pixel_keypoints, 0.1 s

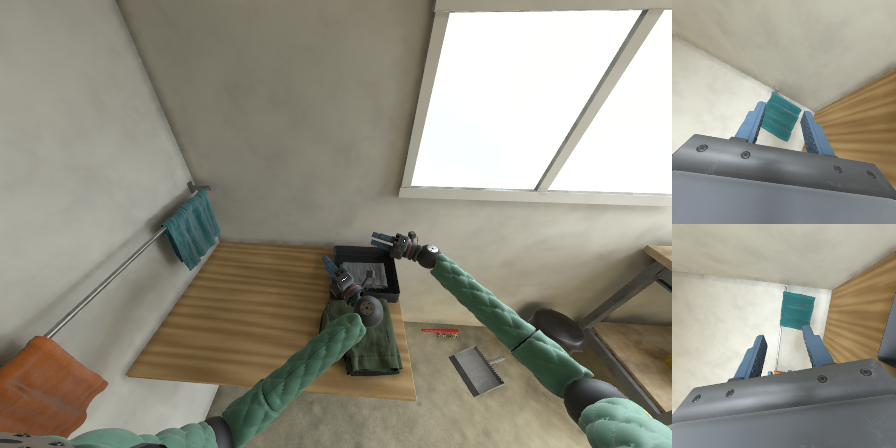R 152 59 882, -92 -30 26, 6 54 84, 50. L -31 139 777, -61 -58 54, 13 61 79, 50. Base. Head 9 37. Camera 1705, 0 -79 -61

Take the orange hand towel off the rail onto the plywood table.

R567537497538511496536525495 L510599490490565490488550490 B500500500
